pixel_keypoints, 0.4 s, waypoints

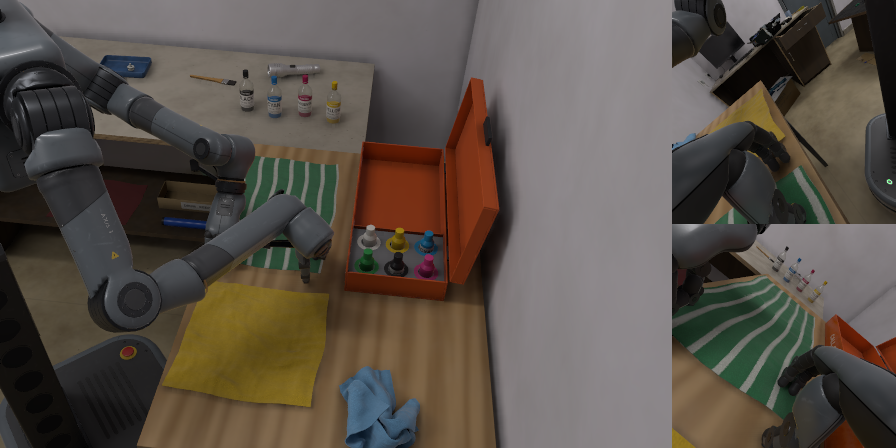R -59 89 1400, -4 73 68, 12 -67 73, 52, tips 17 13 124, 27 81 125, 6 81 125, -13 41 66. L -252 59 1421, -4 74 67, 12 -67 74, 52, tips 17 -12 124, 27 -81 125, 6 -81 125, -13 -40 66. Base. Camera 1027, 4 -74 -67

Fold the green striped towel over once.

R472499503470575505474544500t500505500i500495500m500495500r500500500 L381477504389524501382553506t500495500i500505500m500505500r500500500
